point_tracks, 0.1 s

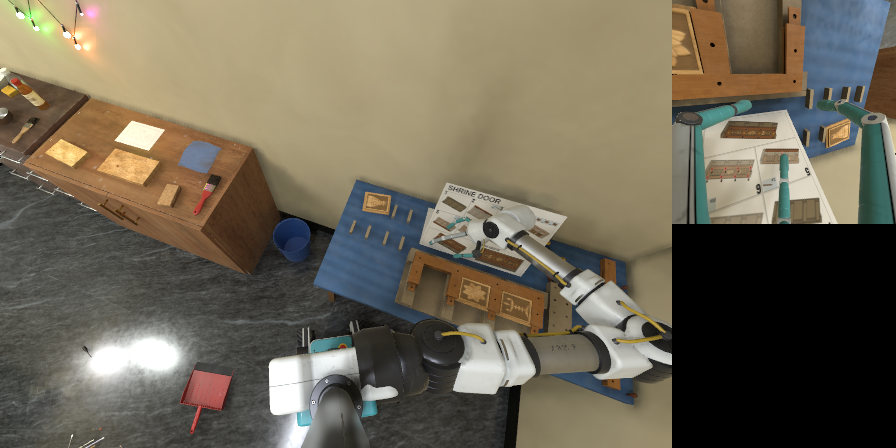R 410 66 1068, -32 26 91, -58 -82 3, 112, tips 0 -63 200, 54 31 199, -54 31 200. Base. Camera 1155, -1 -43 -90
0: (468.9, 233.5, 0.959)
1: (455.4, 255.3, 1.066)
2: (434.6, 226.4, 1.071)
3: (0.000, -0.063, 0.200)
4: (0.054, 0.031, 0.199)
5: (-0.054, 0.031, 0.200)
base: (0.000, 0.000, 0.000)

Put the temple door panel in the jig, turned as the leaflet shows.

0: (467.1, 232.4, 0.961)
1: (454.2, 254.2, 1.068)
2: (432.8, 225.7, 1.072)
3: (0.000, -0.062, 0.200)
5: (-0.054, 0.032, 0.200)
